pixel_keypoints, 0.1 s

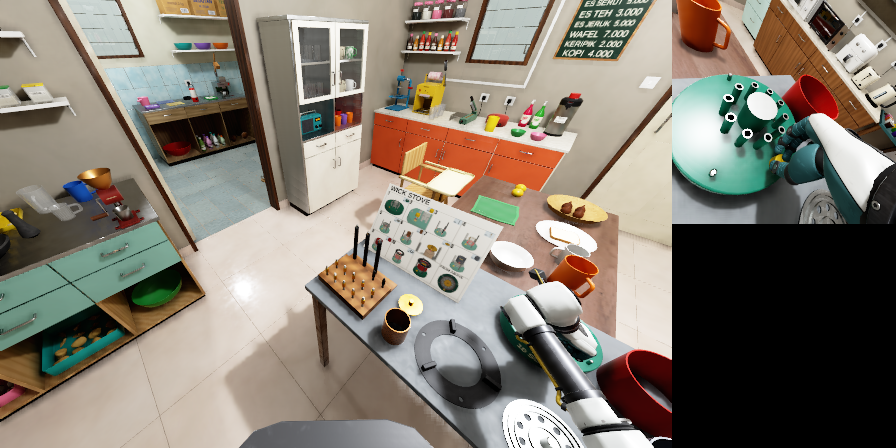R 586 325 608, 1 77 64, 97 14 -19, 8, tips 20 32 126, 24 57 125, 6 52 122, -10 40 67, -21 39 60. Base. Head -1 39. Camera 727, 0 -77 -63

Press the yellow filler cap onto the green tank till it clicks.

R741647502704676503719681500t498504499i501500501m501509505r500500499l500500499 B500500500
